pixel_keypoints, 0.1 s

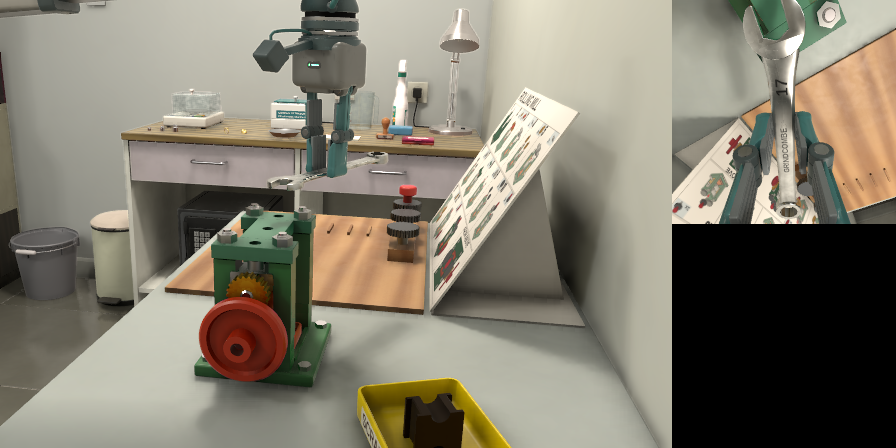R -11 -73 734, -3 96 28, -79 -19 58, 18. Base. Camera 336, 3 -96 -28

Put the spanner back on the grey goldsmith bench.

R441244457448411467433409451 B500500500
